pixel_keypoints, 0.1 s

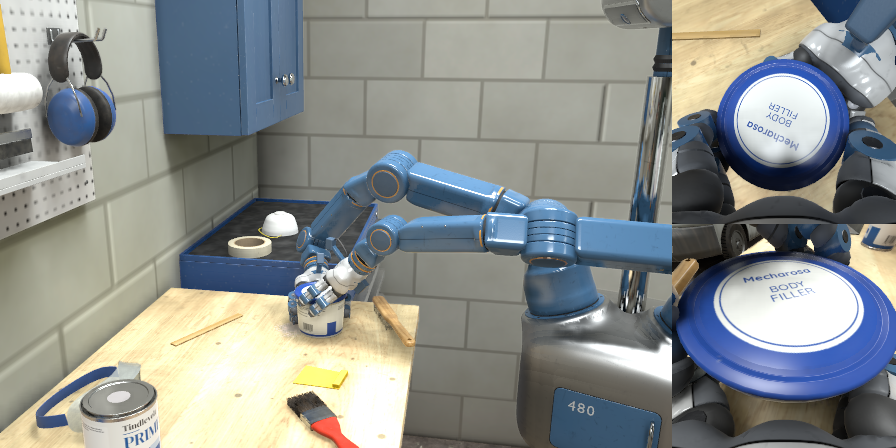R -36 196 1453, 9 68 -73, -99 2 -10, 91, tips 0 -57 117, 15 59 118, -15 55 119. L -18 157 1410, -56 62 55, 56 -20 80, 111, tips 0 71 116, 16 -68 116, -15 -58 118. Camera 616, 0 -96 -27

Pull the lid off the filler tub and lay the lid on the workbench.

R480569500504625500463628501t500513501i501486501m500492500 L523553499505589495475612503t500487505i499521504m500513501
